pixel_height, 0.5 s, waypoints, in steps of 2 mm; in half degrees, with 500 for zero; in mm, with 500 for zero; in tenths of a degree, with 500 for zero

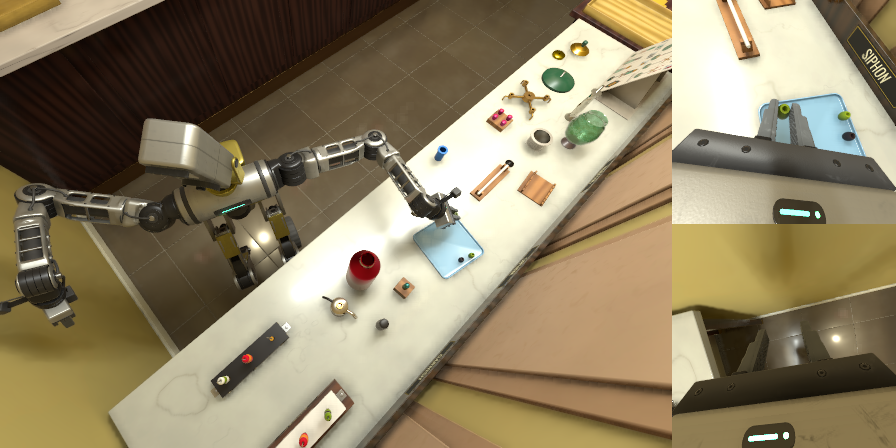R -726 935 95, -30 91 -27, -67 0 74, 45. L 457 997 450, 76 63 15, 19 0 -98, 17. Base. Camera 1905, 3 92 38, 100 -4 0

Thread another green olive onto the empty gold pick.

R063315485 L443219499501539508498 B500500500
